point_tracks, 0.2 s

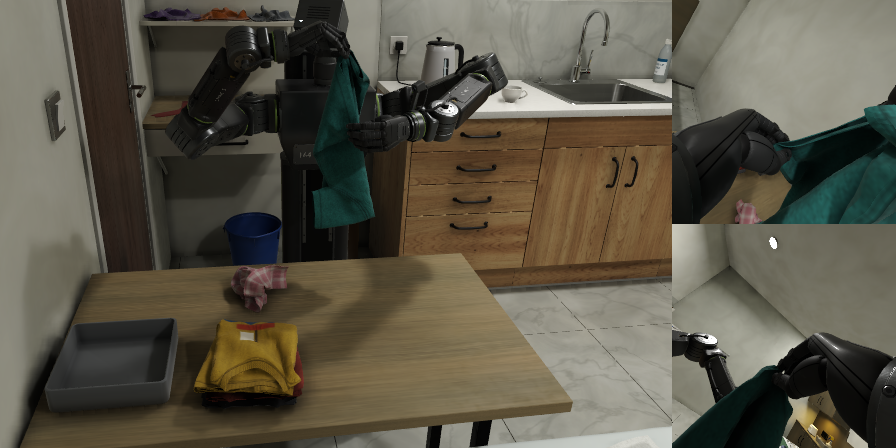R 13 -348 1213, 82 44 36, 54 -80 -27, 0, tips 17 38 102, 19 49 106, 4 44 105, -10 40 103, -23 42 92. L 35 -198 1218, -98 -1 19, 18 -39 90, 0, tips 12 -42 100, 18 -51 105, 4 -48 104, -10 -45 102, -23 -46 92. Base. Camera 1489, 2 -91 -42
0: (291.5, 19.9, 1.169)
1: (338.8, 57.0, 1.215)
2: (344.1, 48.5, 1.210)
3: (0.017, 0.038, 0.102)
4: (0.019, 0.049, 0.106)
5: (0.004, 0.044, 0.105)
6: (-0.010, 0.040, 0.103)
7: (-0.023, 0.042, 0.092)
10: (410.7, 125.5, 1.196)
11: (352.6, 125.3, 1.227)
12: (351.1, 127.7, 1.209)
13: (0.012, -0.042, 0.100)
14: (0.018, -0.051, 0.105)
15: (0.004, -0.048, 0.104)
16: (-0.010, -0.045, 0.102)
17: (-0.023, -0.046, 0.092)
base: (0.000, 0.000, 0.000)

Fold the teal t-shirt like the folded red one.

0: (290.7, 20.1, 1.170)
1: (338.1, 57.3, 1.216)
2: (343.4, 48.7, 1.210)
3: (0.016, 0.062, 0.089)
4: (0.016, 0.028, 0.097)
5: (0.004, 0.037, 0.101)
10: (417.5, 118.5, 1.191)
11: (358.8, 121.1, 1.221)
12: (357.6, 122.4, 1.202)
13: (0.017, -0.061, 0.089)
14: (0.017, -0.034, 0.098)
15: (0.004, -0.041, 0.101)
17: (-0.023, -0.047, 0.092)
